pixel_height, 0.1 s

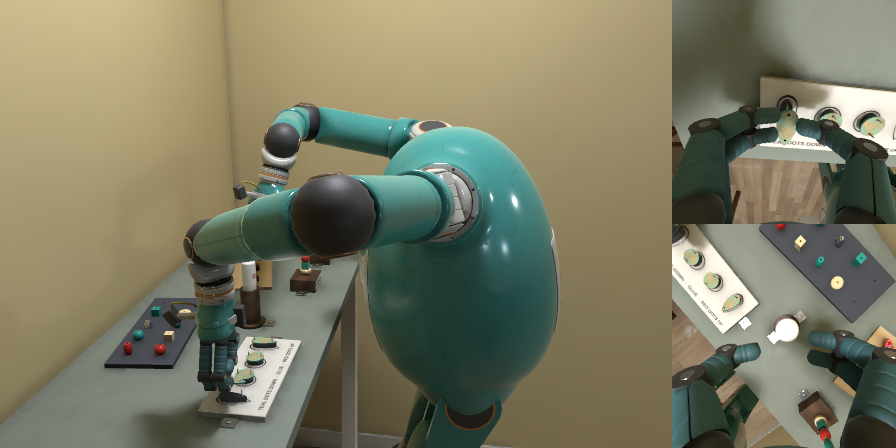R -166 429 1179, -25 94 -24, -70 0 72, 46, tips 0 -32 130, 12 31 130, -12 31 131. L -181 531 869, 3 100 2, 12 -2 99, 16, tips 0 21 130, 12 -11 131, -12 -13 131. Base. Camera 577, 0 30 95, 100 1 0

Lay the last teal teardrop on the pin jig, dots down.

R254253148500500500501t500500500i500501500m500500500 L224381047500500500485t500498499i500501500m500503498
